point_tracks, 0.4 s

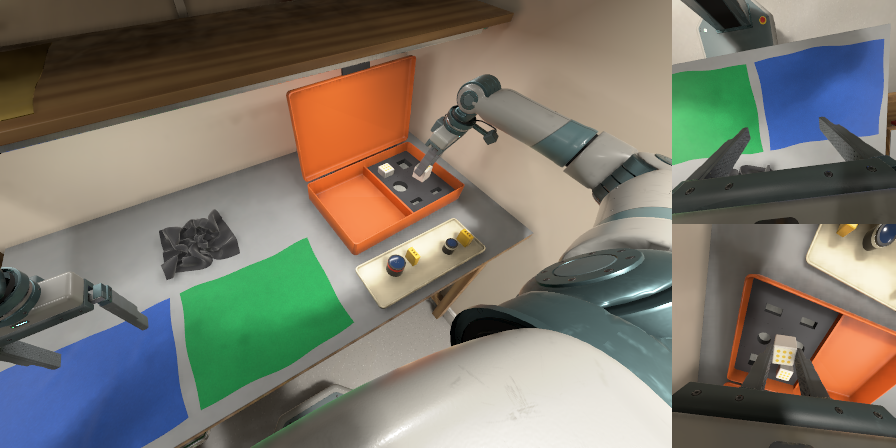R 267 -171 844, -19 45 88, -71 55 -44, 39. L -418 205 491, 0 61 79, -88 37 -29, 128. Base. Head -28 52. Camera 1473, 0 -61 -79
0: (444.3, 138.4, 0.739)
1: (428.7, 162.0, 0.857)
2: (417.5, 171.1, 0.831)
10: (41.1, 315.4, 0.396)
11: (48.2, 360.8, 0.469)
12: (143.2, 319.7, 0.512)
base: (0.000, 0.000, 0.000)
head: (-0.487, 0.909)

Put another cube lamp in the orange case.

0: (431.0, 127.6, 0.789)
1: (419.4, 151.4, 0.907)
2: (407.5, 158.0, 0.886)
10: (40.9, 315.4, 0.396)
11: (48.2, 360.8, 0.470)
12: (143.1, 319.7, 0.512)
